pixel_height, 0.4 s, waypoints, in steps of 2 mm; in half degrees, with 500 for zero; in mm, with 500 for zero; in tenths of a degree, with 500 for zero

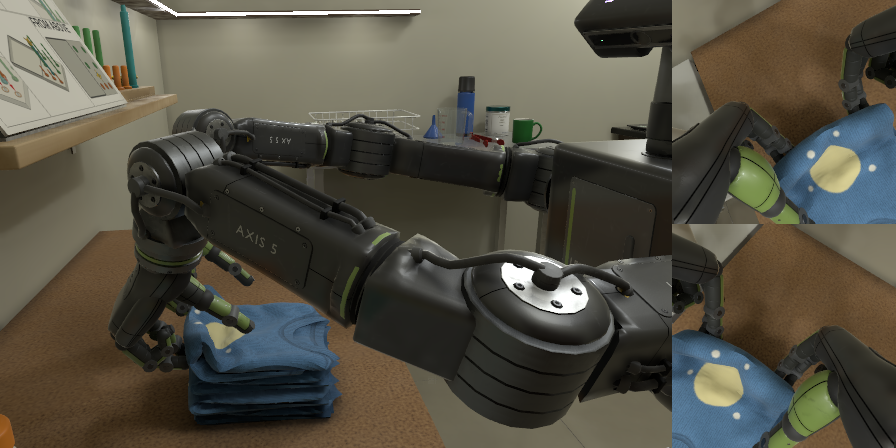R -182 291 617, 43 88 -21, -89 38 -24, 62, tips 14 -20 120, 21 58 126, 4 57 126, -10 40 66, -21 39 60. L -166 292 510, 35 88 32, 93 -37 3, 64, tips 14 20 120, 21 -60 128, 4 -57 125, -10 -40 66, -21 -39 60. Base. Camera 1187, -1 29 96, 100 2 0

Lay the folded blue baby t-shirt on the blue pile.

R199305447500500500472t501520504i503489498m503490499r500500500l500500500 L189348447500500500467t501478505i502514496m502508500r500500500l500500500
